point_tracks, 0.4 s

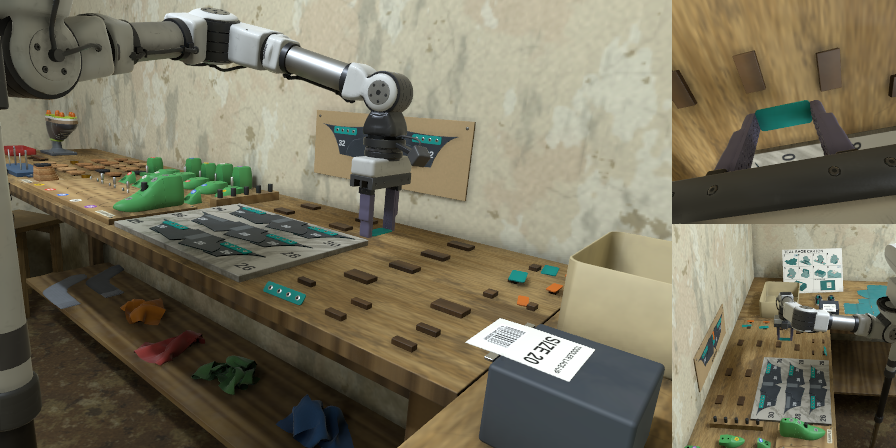R 72 5 841, -5 97 25, -66 15 -73, 55. Base. Camera 280, 6 -97 -24
0: (382.2, 156.2, 0.811)
1: (389.4, 222.5, 0.869)
2: (363.4, 229.3, 0.814)
base: (0.000, 0.000, 0.000)

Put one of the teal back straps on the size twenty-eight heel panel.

0: (330.0, 150.2, 0.862)
1: (338.1, 213.6, 0.916)
2: (313.9, 218.6, 0.868)
